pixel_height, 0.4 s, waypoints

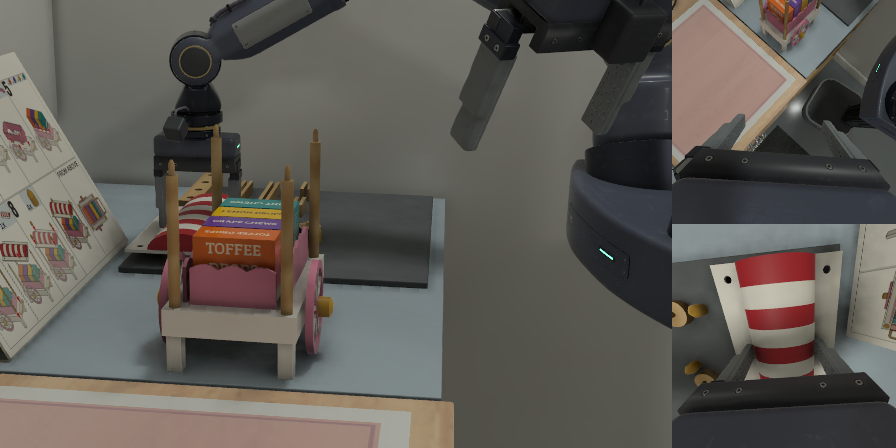R -182 402 1414, 0 100 0, -99 0 11, 87. L 141 129 719, -25 89 39, 85 0 53, 110. Base. Camera 444, 1 28 96, 100 -2 0

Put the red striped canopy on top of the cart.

R198210054500500500491 L536120315 B500500500
